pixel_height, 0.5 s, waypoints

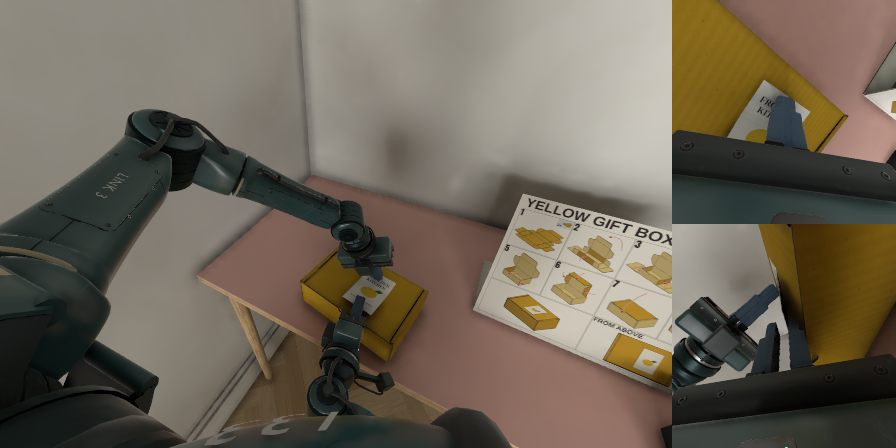R 49 519 332, 30 18 94, -11 98 -15, 12. L 100 519 417, 38 91 15, 91 -34 -23, 0. Base. Head 24 41. Camera 615, 0 66 76, 100 0 0

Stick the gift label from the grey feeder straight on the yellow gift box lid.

R356326106500500500501 L377273095500500500501 B500500500
